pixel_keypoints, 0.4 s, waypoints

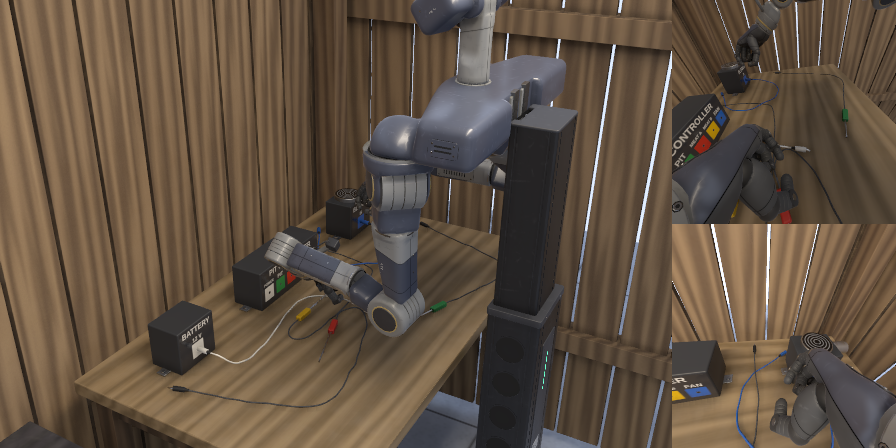R 74 -30 2135, -41 89 18, -48 -38 79, 12, tips 17 28 107, 17 66 108, 6 44 74, -10 40 66, -21 39 60. L 18 179 1833, 47 83 29, -22 43 -88, 11, tips 18 -28 106, 17 -66 108, 6 -43 74, -10 -40 66, -22 -39 60. Base. Camera 1048, -1 -90 -44

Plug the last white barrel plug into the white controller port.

R543425500529487498521478501t500500500i500500500m500500500r500500500l499500500 L496538530513607522520596523t500500500i500500500m500500500r500500500l500500500 B500499500
